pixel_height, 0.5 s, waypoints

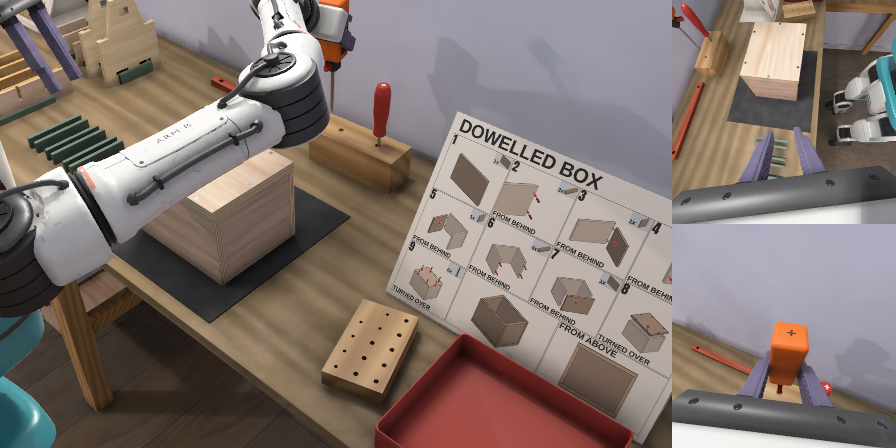R 6 558 1150, 33 59 74, 91 1 -41, 42. L -441 581 1044, 40 90 -17, -41 1 -91, 37. Base. Camera 812, 1 65 76, 100 -1 0

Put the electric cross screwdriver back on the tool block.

R345051226499525499490 L062078231500500500500 B500500500
